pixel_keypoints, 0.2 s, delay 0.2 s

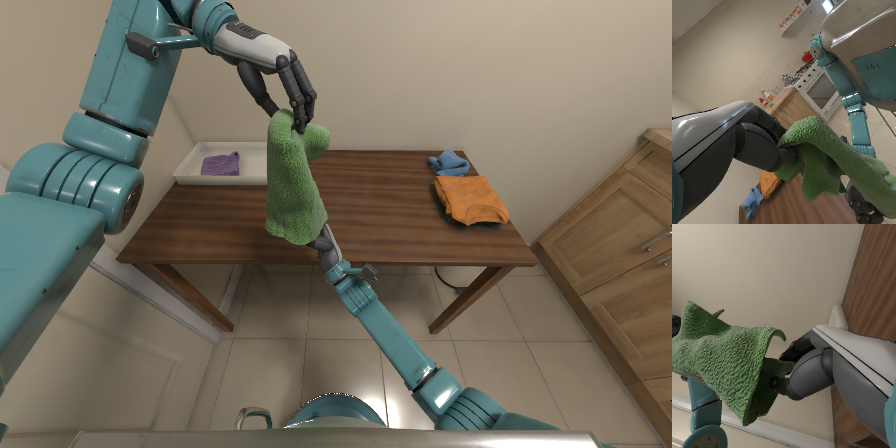R -93 -6 474, -75 -45 -49, -6 -69 72, 13, tips 16 35 123, 21 61 125, 4 65 125. L -66 -155 349, 32 71 63, -89 -1 47, 1, tips 19 -41 123, 22 -59 126, 4 -55 124. Base. Head 0 49. Camera 1353, 0 -66 -75

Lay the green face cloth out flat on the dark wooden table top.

R498528500455499510456490490t501515494i500489496m500494498 L414205499452352496461349502t499485494i499513495m500503498 B500500500 E501500
